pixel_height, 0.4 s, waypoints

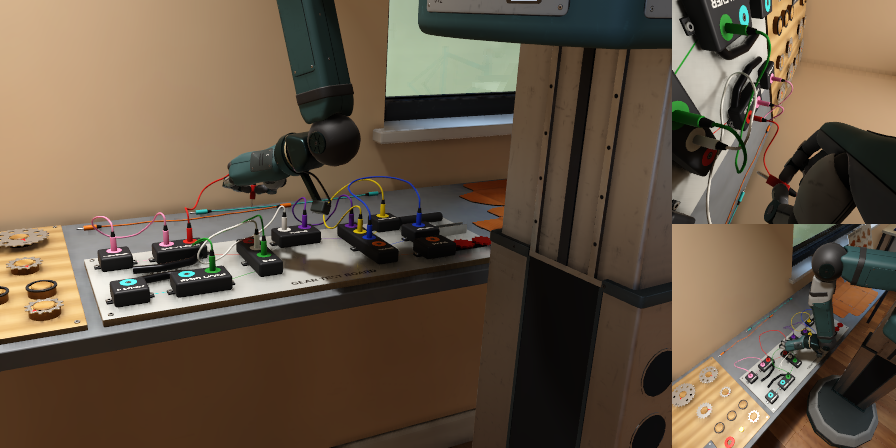R -137 302 1121, -12 55 82, -99 -9 -8, 0, tips 18 36 106, 19 55 108, 6 45 63. Base. Camera 426, 1 31 95, 100 -2 0

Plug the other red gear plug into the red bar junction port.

R248217074508494494501t501508496i502492495m500500500 B500500500
